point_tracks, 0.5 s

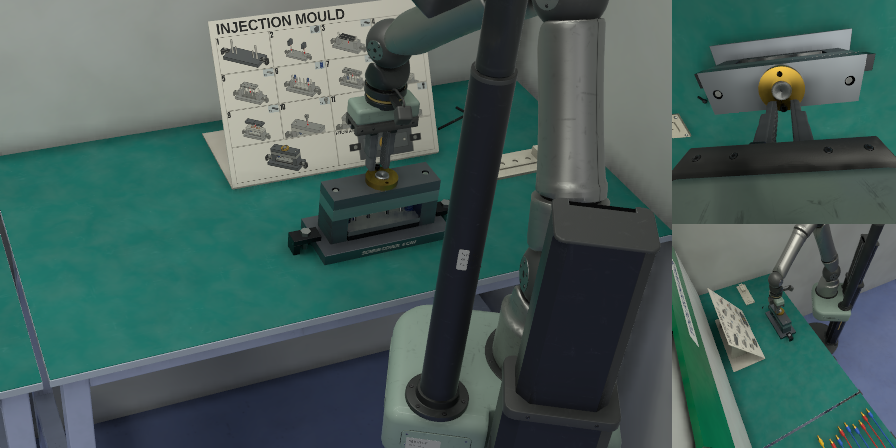R 71 -106 1846, -7 79 61, -93 18 -33, 16. Base. Camera 1173, 7 -79 -61
0: (383.3, 99.0, 1.773)
1: (386.4, 158.5, 1.852)
2: (367.1, 161.8, 1.840)
base: (0.000, 0.000, 0.000)

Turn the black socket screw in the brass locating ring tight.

0: (383.6, 98.8, 1.773)
1: (382.5, 161.5, 1.843)
2: (371.4, 158.4, 1.849)
